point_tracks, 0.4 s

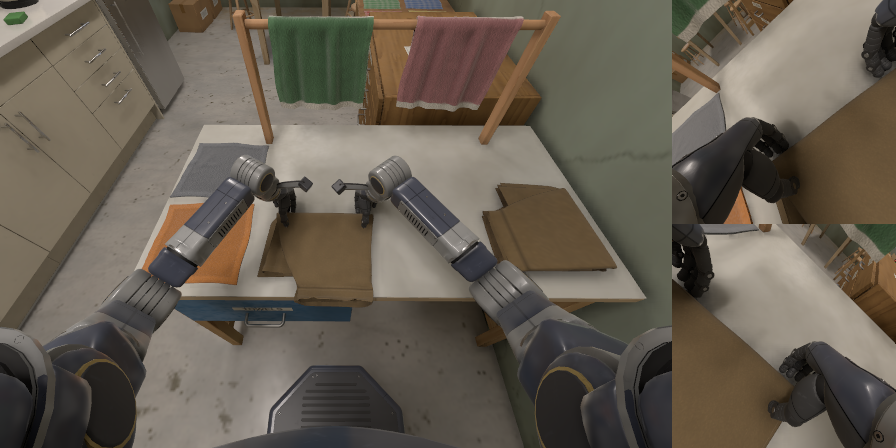R 75 -22 768, -3 73 68, -13 -68 72, 45, tips 15 17 124, 21 77 126, 4 76 126, -12 77 122, -28 79 109. L -137 -25 769, 4 73 68, -10 68 -73, 45, tips 15 -17 124, 21 -76 125, 4 -77 125, -13 -77 122, -27 -79 109. Base. Head 0 55. Camera 1442, 0 -57 -82
0: (365.2, 180.6, 0.686)
1: (363.2, 223.0, 0.745)
2: (358.7, 208.3, 0.792)
3: (0.015, 0.017, 0.124)
4: (0.021, 0.077, 0.126)
5: (0.004, 0.076, 0.126)
6: (-0.012, 0.077, 0.122)
7: (-0.028, 0.079, 0.109)
10: (280.4, 179.6, 0.687)
11: (285.1, 222.0, 0.745)
12: (290.1, 207.5, 0.792)
13: (0.015, -0.017, 0.124)
14: (0.021, -0.076, 0.125)
15: (0.004, -0.077, 0.125)
16: (-0.013, -0.077, 0.122)
17: (-0.027, -0.079, 0.109)
base: (0.000, 0.000, 0.000)
head: (-0.002, 0.960)

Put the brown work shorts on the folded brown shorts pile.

0: (365.2, 181.7, 0.688)
1: (363.2, 223.9, 0.746)
2: (358.6, 209.1, 0.793)
4: (0.021, 0.077, 0.125)
10: (280.4, 180.5, 0.689)
11: (285.1, 222.8, 0.746)
12: (290.1, 208.3, 0.793)
13: (0.015, -0.016, 0.124)
head: (0.000, 0.961)
